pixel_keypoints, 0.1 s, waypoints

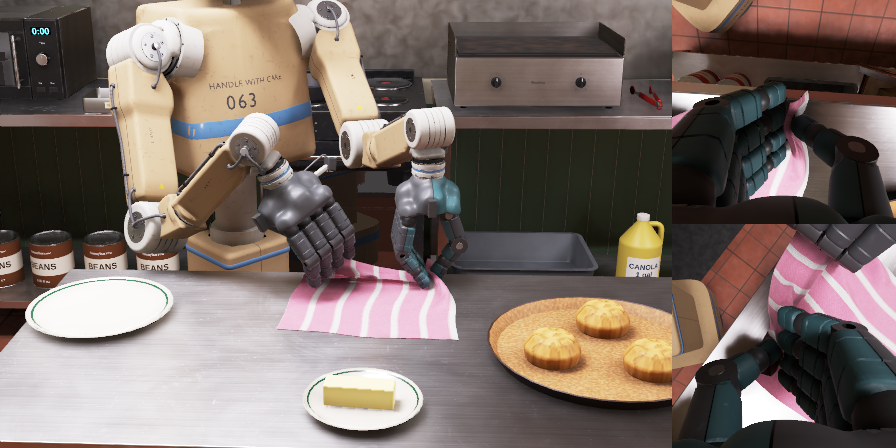R -16 68 1696, 47 80 37, 50 10 -86, 0, tips 0 -17 180, 43 3 183, 14 3 183, -14 3 183, -43 3 183. L 168 79 1740, 1 94 34, 100 -2 2, 5, tips 0 22 180, 43 -8 183, 14 -8 183, -14 -8 183, -43 -8 183. Camera 1592, -1 -94 -34

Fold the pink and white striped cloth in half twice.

R457474500486551501493555498t500522490i500490495m500490495r500490495l500490495 L590473501593563501583564501t500497500i500504500m500504500r500504500l500504500
